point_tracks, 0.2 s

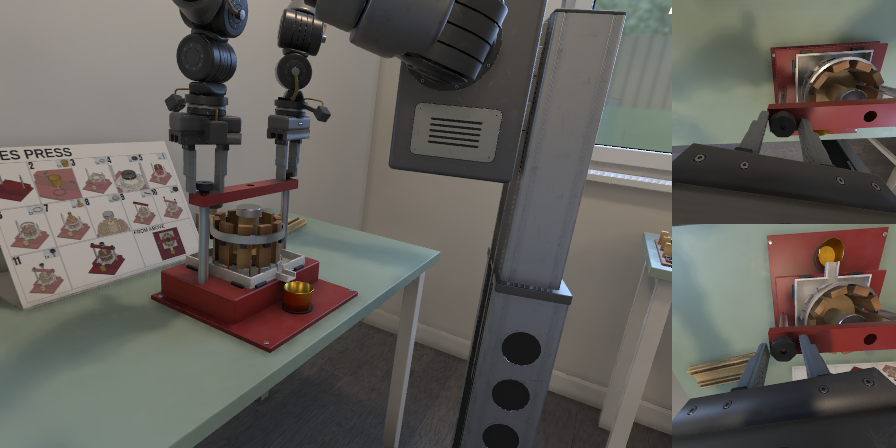R -107 -113 990, -9 96 27, -37 22 -90, 43. L -229 -68 795, -9 96 27, 74 -11 67, 43. Base. Camera 1174, 9 -96 -27
0: (289.4, 115.0, 0.958)
1: (292.4, 169.6, 1.018)
2: (279.0, 172.9, 0.962)
10: (205.5, 113.9, 0.763)
11: (220.6, 182.9, 0.816)
12: (187.4, 185.0, 0.774)
base: (0.000, 0.000, 0.000)

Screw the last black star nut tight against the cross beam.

0: (289.4, 114.9, 0.957)
1: (292.5, 169.5, 1.018)
2: (279.1, 172.9, 0.961)
10: (205.4, 114.0, 0.762)
11: (220.5, 183.0, 0.815)
12: (187.4, 185.1, 0.774)
